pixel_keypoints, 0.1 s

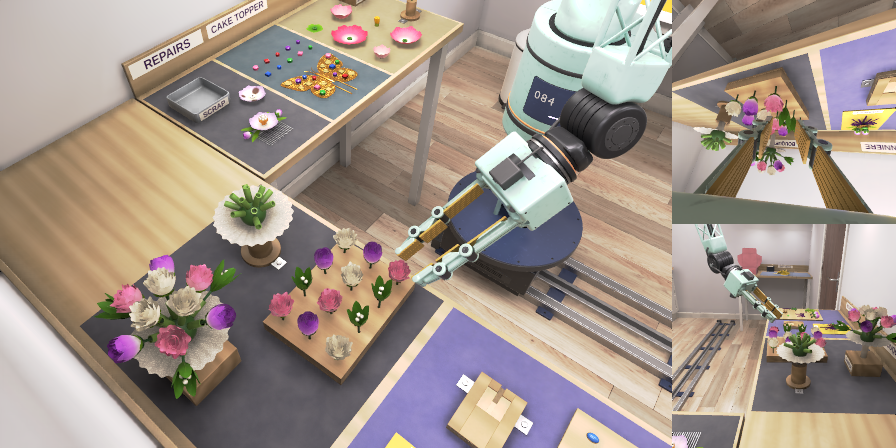R 137 60 788, -74 62 25, 39 71 -59, 45. Camera 778, -1 -64 -77

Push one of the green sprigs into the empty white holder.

R640488502572534500591578500
